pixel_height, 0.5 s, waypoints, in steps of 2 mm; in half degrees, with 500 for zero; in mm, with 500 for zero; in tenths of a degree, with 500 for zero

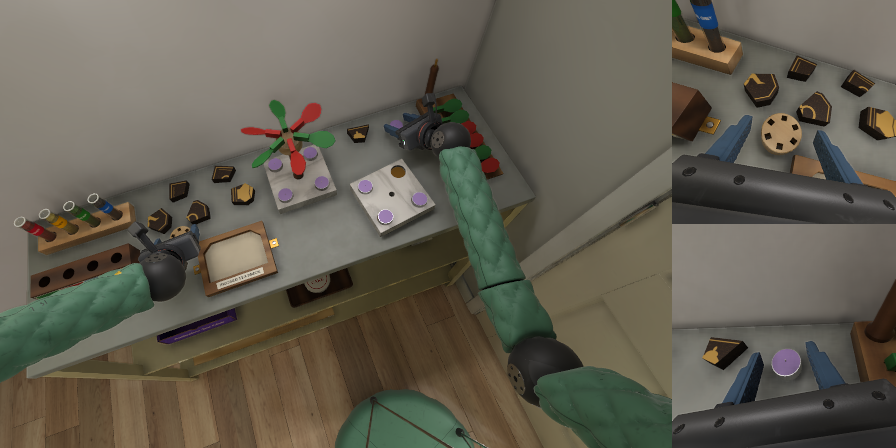R 125 804 662, -48 51 71, 83 0 56, 55. L -423 780 327, -29 68 68, 92 0 40, 79. Base. Camera 1696, -5 91 41, 100 5 0

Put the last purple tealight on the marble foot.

R396123442 L176236458 B500500500
